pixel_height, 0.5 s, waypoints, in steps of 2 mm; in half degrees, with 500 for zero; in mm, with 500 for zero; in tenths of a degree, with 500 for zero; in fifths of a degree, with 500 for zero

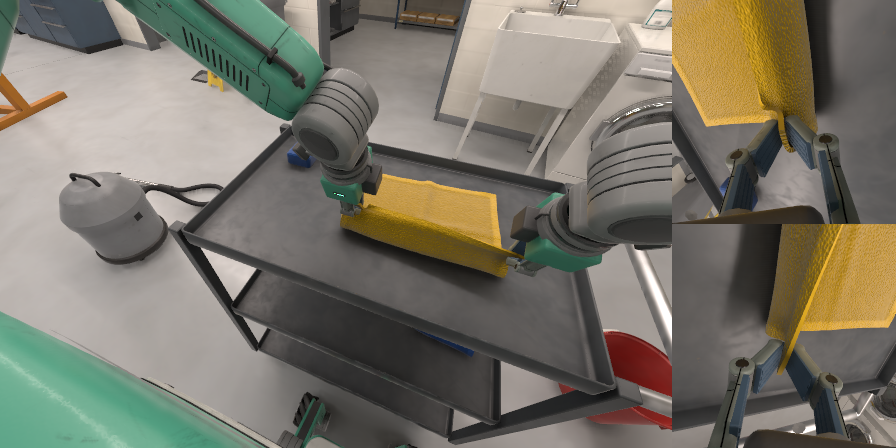R 276 340 241, 14 93 35, 36 -38 85, 4. L 35 340 356, 16 92 35, -36 38 -85, 3. Base. Head 23 47. Camera 1242, 0 74 67, 100 0 0

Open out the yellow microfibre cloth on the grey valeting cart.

R504291429499500500530 L345234428500500501530 B500500500
